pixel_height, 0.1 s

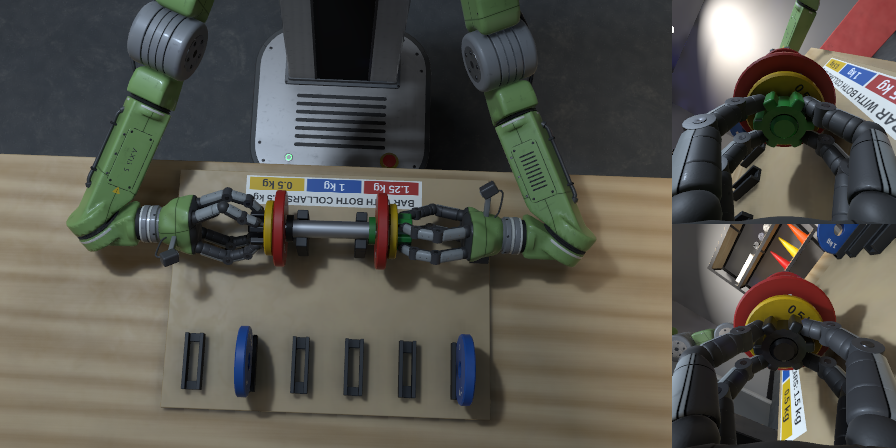R -128 1240 289, 100 0 -3, -2 79 -62, 28, tips 18 -23 145, 18 21 144, -18 24 145, -18 -21 145. L 113 1239 281, -100 0 4, 2 78 62, 29, tips 18 22 145, 18 -23 145, -18 -22 145, -18 23 145. Base. Camera 1327, 0 97 23, 100 0 0

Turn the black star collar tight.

R253226088555500498485t501525489i500467482m500462480r500535481 L406231087445501502485t500478490i500534484m500533484r500465483 B500500500
